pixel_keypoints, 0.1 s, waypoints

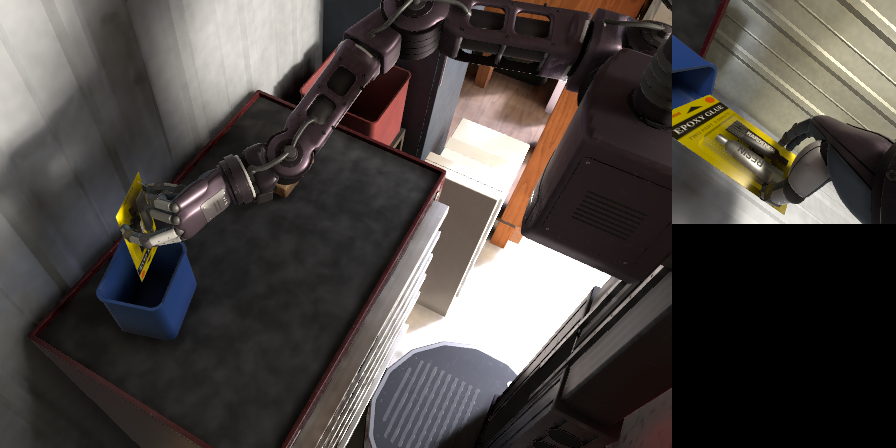R -253 -17 742, -98 -10 17, -18 82 -54, 53, tips 13 6 104, 20 68 105, 6 73 105, -8 35 47, -18 35 43. Camera 902, 4 -56 -83

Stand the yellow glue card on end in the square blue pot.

R389498496310456495293511504t501518498i499491499m500489498r500500500l501499501
